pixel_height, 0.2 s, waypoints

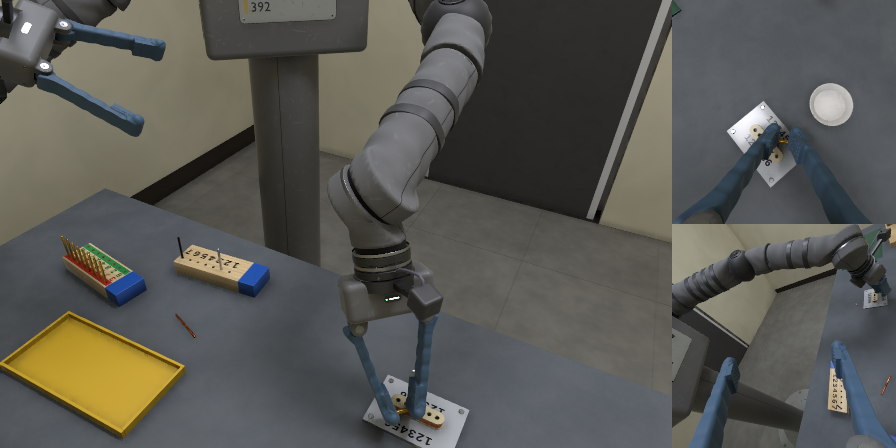R -250 234 654, 89 43 18, -1 40 -91, 124. L 80 505 360, 15 90 -40, -98 7 -21, 13. Camera 548, 1 57 82, 100 -1 0

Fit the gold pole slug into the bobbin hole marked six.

L410394048486464492496
